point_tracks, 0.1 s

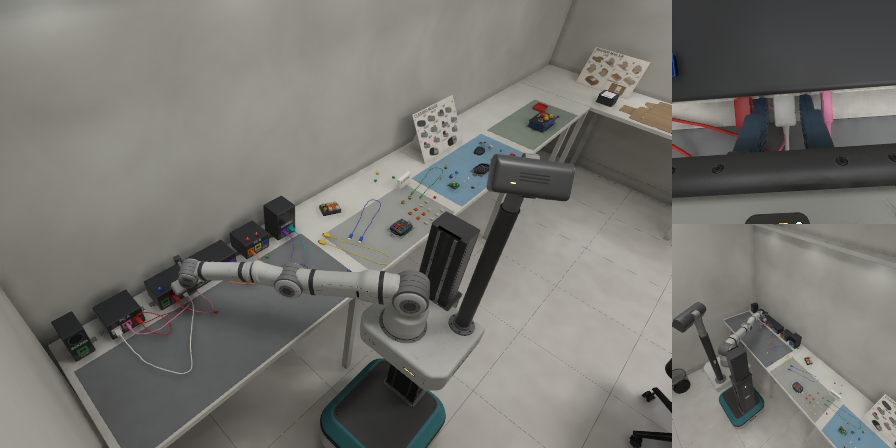R -600 267 1717, -38 45 81, 70 -44 57, 28. Base. Camera 1419, 6 -75 -66
0: (186.8, 279.8, 1.620)
1: (178.3, 293.5, 1.703)
2: (189.1, 287.1, 1.731)
base: (0.000, 0.000, 0.000)

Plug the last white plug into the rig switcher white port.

0: (186.9, 279.3, 1.623)
1: (178.1, 293.0, 1.706)
2: (189.5, 286.3, 1.735)
